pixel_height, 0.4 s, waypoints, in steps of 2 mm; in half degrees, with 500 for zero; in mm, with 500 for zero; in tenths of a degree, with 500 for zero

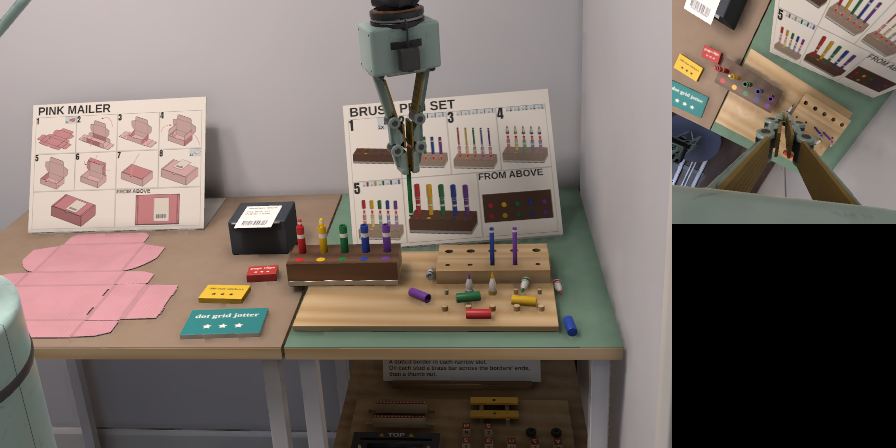R 82 499 1499, 1 100 1, 97 -2 24, 6. Base. Camera 1519, -3 38 93, 100 9 0

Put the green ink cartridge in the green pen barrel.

R337165503498514502494 B500500500
